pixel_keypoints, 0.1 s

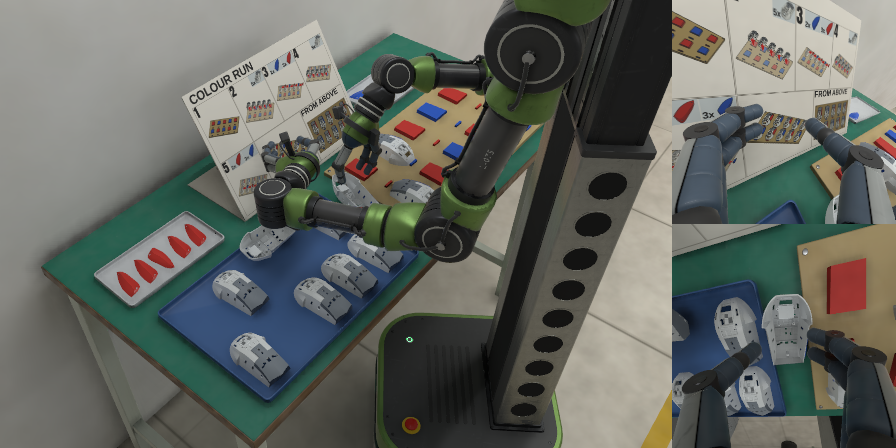R 38 -114 1485, -12 72 68, 70 -42 57, 50, tips 0 -34 145, 12 33 147, -12 34 146. L -107 -171 1481, -25 -48 84, 94 -34 9, 47, tips 0 33 146, 12 -31 147, -12 -31 146. Base. Camera 1050, 0 -71 -70

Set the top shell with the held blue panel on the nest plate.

R524348495504426494528405496t500500501i500501500m500501500 L462416500466374500435391500t500499500i500500500m500499500 B500500500
